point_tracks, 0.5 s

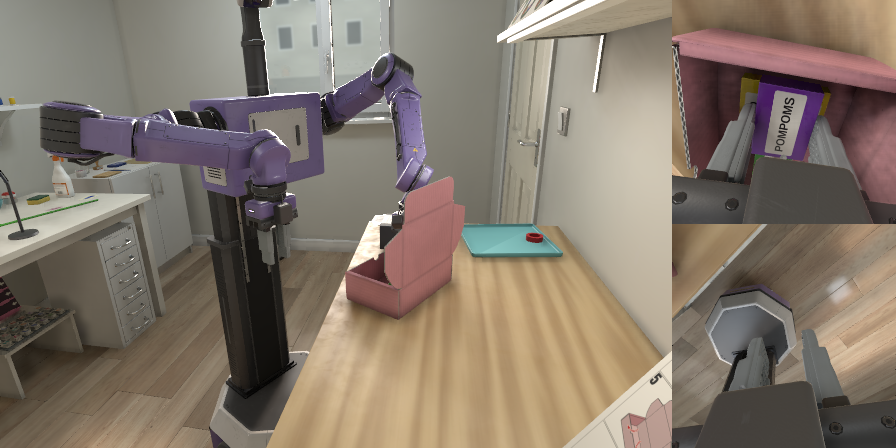R -124 63 860, 5 94 33, -68 27 -68, 32. L 189 92 1013, 5 94 33, 73 19 -66, 49. Base. Camera 1305, -5 -94 -33
0: (269.6, 197.9, 0.821)
1: (284.9, 249.4, 0.878)
2: (265.5, 257.5, 0.842)
10: (412.6, 214.2, 0.973)
11: (424.1, 264.3, 0.990)
12: (400.2, 257.2, 1.036)
base: (0.000, 0.000, 0.000)

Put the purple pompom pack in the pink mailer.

0: (269.5, 197.9, 0.821)
1: (284.8, 249.3, 0.878)
2: (265.4, 257.5, 0.843)
10: (413.0, 218.2, 0.977)
11: (423.8, 267.8, 0.996)
12: (401.2, 260.9, 1.039)
